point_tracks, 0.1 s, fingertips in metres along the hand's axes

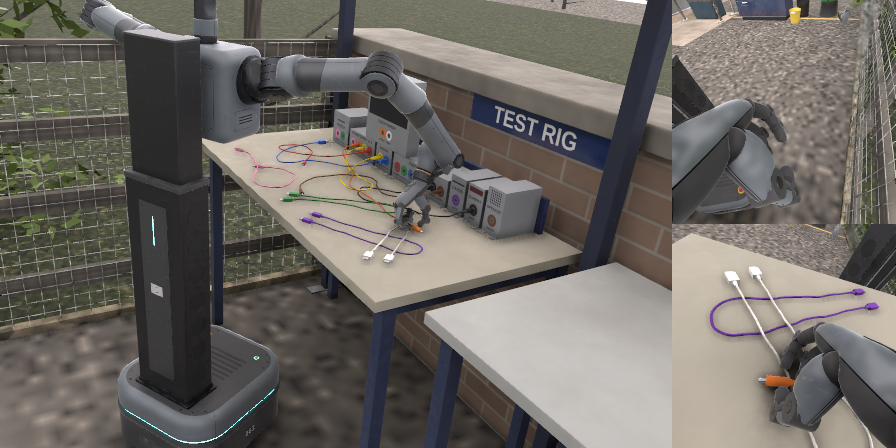R 222 14 1770, 20 97 15, -95 23 -22, 12, tips 17 27 108, 26 66 109, 6 44 75, -13 41 67. L -623 -406 2199, -43 66 62, 37 -50 79, 18, tips 17 -22 108, 26 -71 109, 6 -44 74, -13 -41 66. Base. Camera 1568, 7 -91 -41
0: (405.3, 186.6, 1.752)
1: (418.3, 226.5, 1.774)
2: (407.9, 229.2, 1.767)
3 thumb: (0.017, 0.027, 0.108)
4 index: (0.026, 0.066, 0.109)
5 middle: (0.006, 0.044, 0.075)
6 ring: (-0.013, 0.041, 0.067)
10: (167.5, 80.8, 2.125)
11: (161.7, 106.1, 2.214)
12: (155.2, 109.9, 2.184)
13 thumb: (0.017, -0.022, 0.108)
14 index: (0.026, -0.071, 0.109)
15 middle: (0.006, -0.044, 0.074)
16 ring: (-0.013, -0.041, 0.066)
base: (0.000, 0.000, 0.000)

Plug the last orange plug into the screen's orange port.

0: (405.4, 186.9, 1.752)
1: (417.8, 226.9, 1.774)
2: (408.6, 229.2, 1.768)
3 thumb: (0.017, 0.031, 0.108)
4 index: (0.026, 0.062, 0.109)
10: (167.6, 80.8, 2.125)
11: (161.8, 106.1, 2.214)
12: (155.4, 109.9, 2.184)
